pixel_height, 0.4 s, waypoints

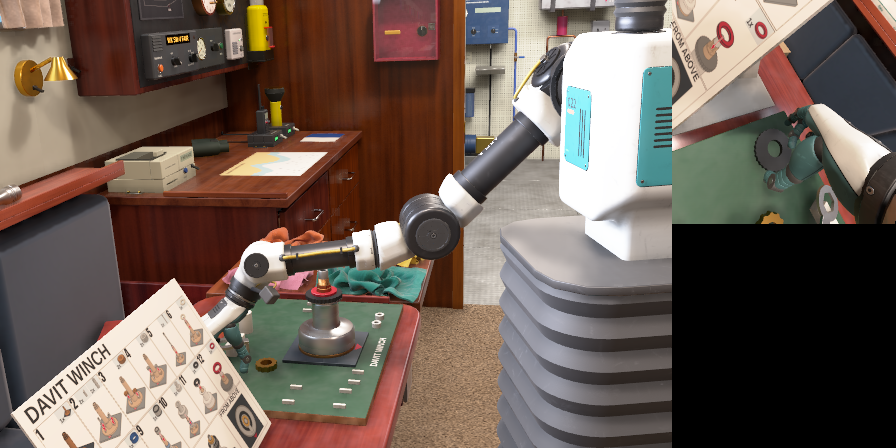R -245 631 1190, 0 100 0, -93 0 -38, 61, tips 17 0 122, 18 98 124, 5 53 107, -10 40 66, -21 39 59. Base. Camera 677, -1 28 96, 100 4 0

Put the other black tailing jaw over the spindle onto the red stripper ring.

R217372047500500500535t498488501i507508500m501553517r500500500l500500500 B500500500
